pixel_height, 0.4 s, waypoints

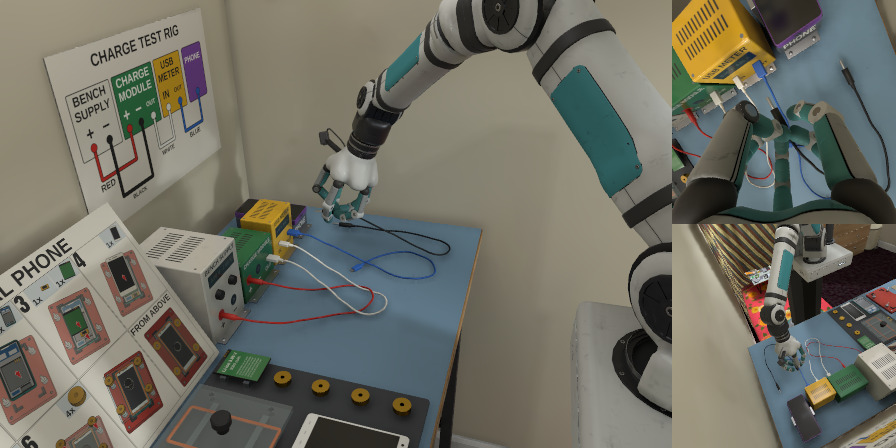R -25 552 1010, -37 93 8, 90 38 -21, 0, tips 0 -1 127, 18 -6 147, 9 9 132, -8 7 133, -18 -6 147. Base. Camera 647, -2 50 87, 100 4 0

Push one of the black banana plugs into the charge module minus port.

R324227108502506506499t500501499i501499500m494496494r507495493l500500500 B500500500
